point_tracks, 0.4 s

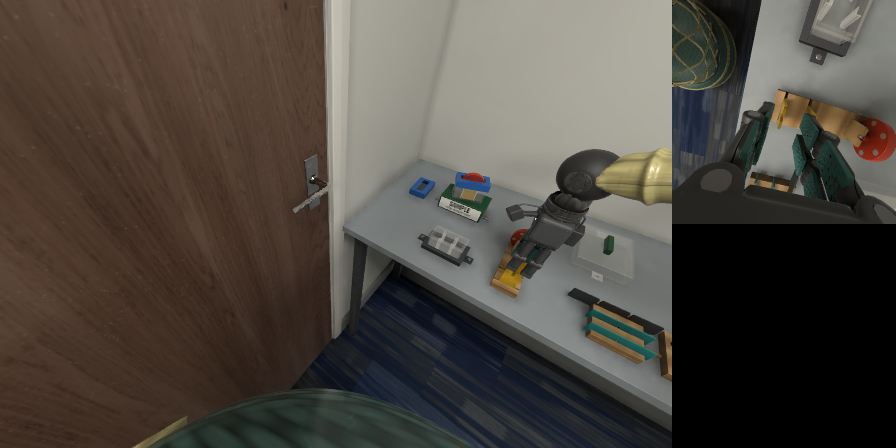R 433 86 610, 0 73 68, 63 -53 57, 36. Camera 583, 0 -73 -68
0: (552.0, 221.9, 0.528)
1: (520.1, 267.7, 0.594)
2: (525.5, 252.9, 0.625)

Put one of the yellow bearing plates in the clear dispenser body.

0: (544.8, 228.6, 0.540)
1: (515.5, 269.9, 0.612)
2: (519.0, 260.5, 0.632)
